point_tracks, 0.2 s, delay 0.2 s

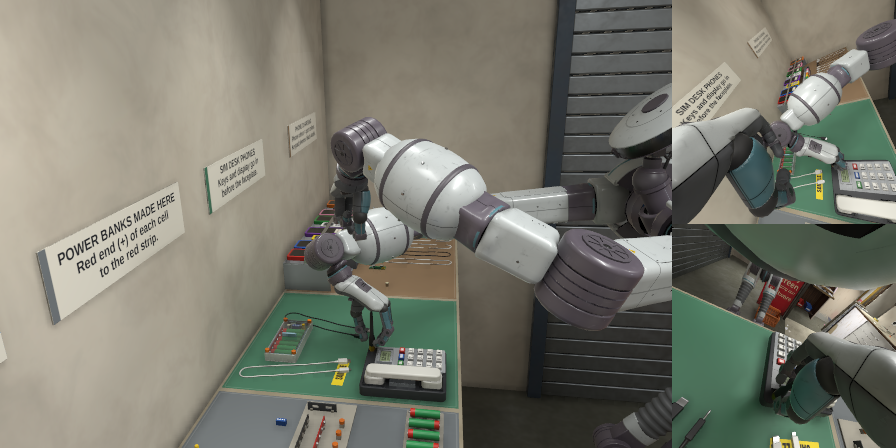R 91 288 1373, 4 95 30, 88 11 -46, 20, tips 21 38 153, 33 78 154, 9 78 155. L 37 28 1165, 4 95 31, 31 28 -91, 10, tips 24 -37 133, 26 -80 136, 9 -55 93. Base. Camera 773, -4 -95 -31
0: (369.4, 292.4, 1.337)
1: (363.2, 333.7, 1.382)
2: (377.6, 336.9, 1.364)
3: (0.021, 0.038, 0.153)
4: (0.033, 0.078, 0.154)
5: (0.009, 0.078, 0.155)
10: (350.2, 182.3, 1.128)
11: (354.4, 238.2, 1.152)
12: (349.7, 234.0, 1.179)
13: (0.024, -0.037, 0.133)
14: (0.026, -0.080, 0.136)
15: (0.009, -0.055, 0.093)
base: (0.000, 0.000, 0.000)

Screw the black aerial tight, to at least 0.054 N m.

0: (369.7, 292.2, 1.336)
1: (363.7, 333.0, 1.383)
2: (377.7, 336.1, 1.366)
3: (0.022, 0.040, 0.153)
4: (0.033, 0.077, 0.154)
5: (0.009, 0.076, 0.155)
10: (350.5, 181.8, 1.130)
11: (354.7, 237.5, 1.154)
12: (350.0, 233.4, 1.181)
14: (0.026, -0.080, 0.135)
15: (0.009, -0.054, 0.092)
